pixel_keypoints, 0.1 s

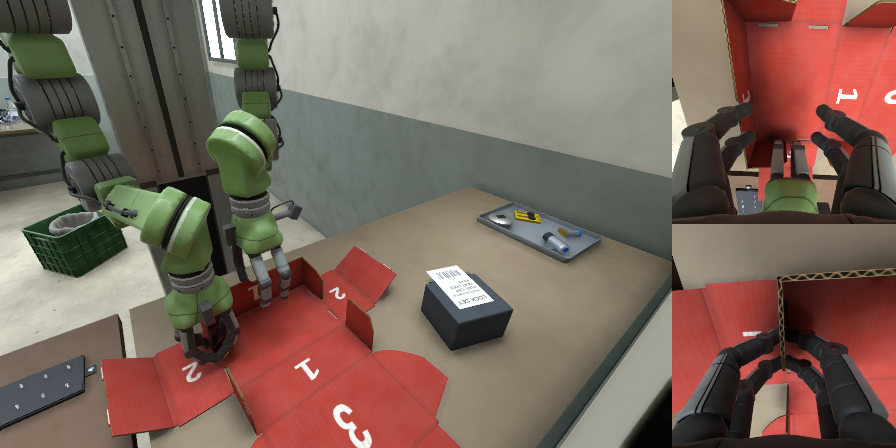R -214 215 538, -1 87 50, 81 -29 52, 0, tips 18 -6 146, 18 6 146, -18 5 146, -18 -4 146. L -134 108 563, 0 87 49, 62 38 -68, 71, tips 18 43 147, 18 -43 147, -18 -43 147, -18 42 147. Base. Camera 488, 1 -87 -50

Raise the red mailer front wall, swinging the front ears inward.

R363606507371688506383679506t500525485i500465475m500465476r500535475 L409501542429602539407564540t500500500i500500500m500500500r500500500 B500500500
